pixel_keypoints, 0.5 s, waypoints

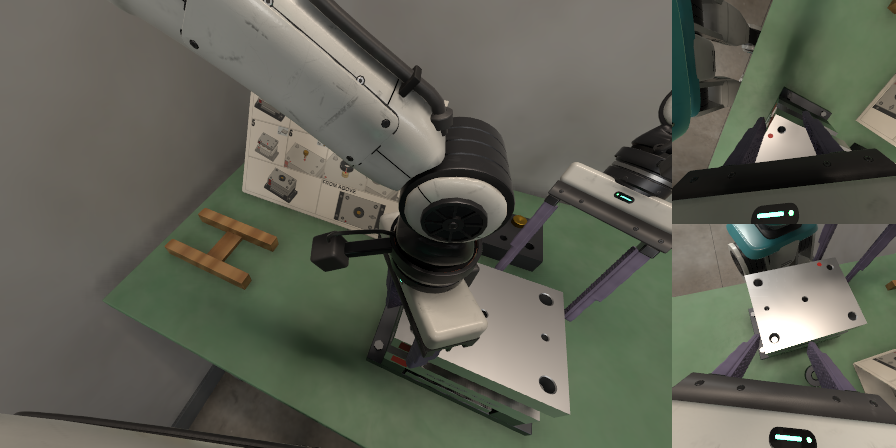R 290 90 419, -39 81 43, -66 -58 48, 89. L 91 137 381, 7 63 77, -21 -75 63, 68. Base. Head 7 50. Camera 526, 0 -64 -77

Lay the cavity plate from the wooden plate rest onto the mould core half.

R737512549711645538647574522 L591596551574610534596698551 B500500500 E499500
